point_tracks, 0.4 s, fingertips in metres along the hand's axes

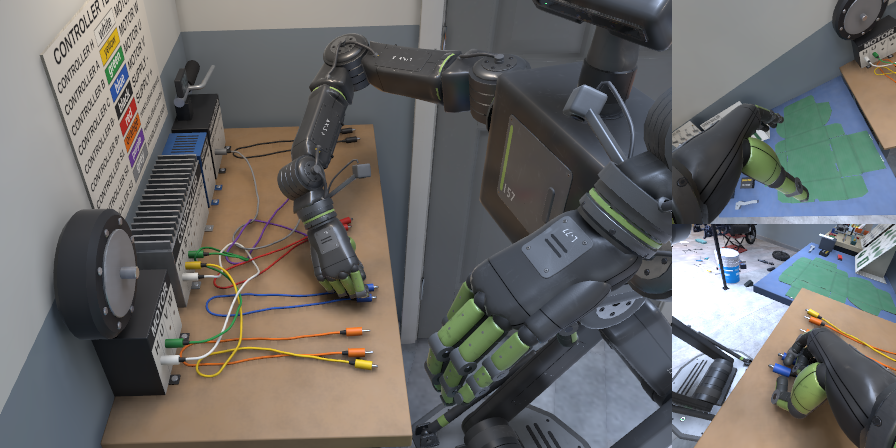R 51 112 1088, 44 68 59, 10 61 -78, 7, tips 17 30 106, 18 62 106, 6 43 74, -10 40 66, -21 39 59. L 139 104 508, 2 78 63, 96 -18 19, 96, tips 15 12 123, 21 -106 124, 4 -106 125, -13 -107 122, -28 -104 102. Base. Camera 1634, -2 -78 -63
0: (333.6, 241.3, 1.018)
1: (362.6, 281.1, 1.099)
2: (364.7, 291.7, 1.077)
3 thumb: (0.017, 0.030, 0.106)
4 index: (0.018, 0.062, 0.106)
5 middle: (0.006, 0.043, 0.074)
6 ring: (-0.010, 0.040, 0.066)
7 little: (-0.021, 0.039, 0.059)
10: (528.5, 238.2, 0.433)
11: (566.0, 333.9, 0.519)
12: (437.6, 365.4, 0.497)
13 thumb: (0.015, 0.012, 0.123)
14 index: (0.021, -0.106, 0.124)
15 middle: (0.004, -0.106, 0.125)
16 ring: (-0.013, -0.107, 0.122)
17 little: (-0.028, -0.104, 0.102)
base: (0.000, 0.000, 0.000)

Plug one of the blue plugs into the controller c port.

0: (333.6, 242.5, 1.025)
1: (362.5, 281.1, 1.107)
2: (364.7, 292.3, 1.085)
4 index: (0.016, 0.065, 0.109)
5 middle: (0.007, 0.043, 0.074)
6 ring: (-0.010, 0.040, 0.065)
10: (528.3, 238.0, 0.433)
11: (565.8, 333.7, 0.519)
12: (437.4, 365.2, 0.497)
